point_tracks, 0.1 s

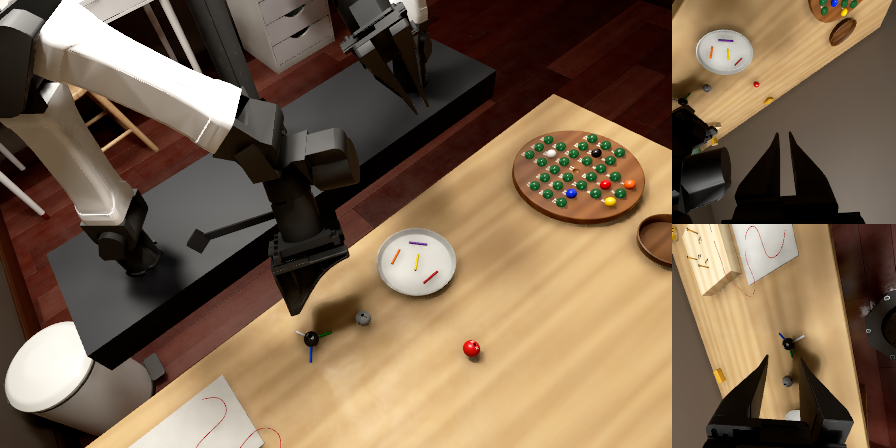R -60 106 625, 28 90 33, -11 -31 94, 40. L 105 -154 569, 48 88 -7, 83 -48 -28, 13. Camera 1429, -17 -58 -79
0: (263.3, 221.7, 0.585)
1: (292.3, 309.9, 0.597)
2: (291.4, 289.5, 0.653)
10: (371.9, 22.2, 0.577)
11: (429.1, 94.8, 0.564)
12: (406.1, 109.1, 0.573)

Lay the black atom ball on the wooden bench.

0: (256.1, 203.3, 0.571)
1: (287.5, 293.5, 0.582)
2: (287.2, 274.5, 0.638)
10: (372.0, 22.3, 0.577)
11: (429.1, 94.9, 0.564)
12: (406.3, 109.1, 0.573)
